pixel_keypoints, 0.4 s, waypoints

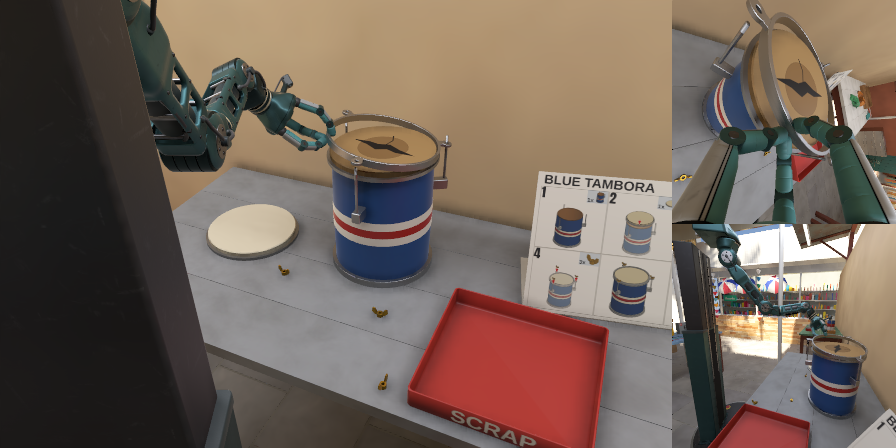R -26 -187 1184, 84 42 34, 33 11 -94, 4, tips 0 -4 145, 16 10 153, -7 4 146. Base. Camera 831, -4 -83 -55

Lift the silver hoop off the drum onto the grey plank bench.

R438330495484369504490368485t500518487i460477462m529483474 B500500500
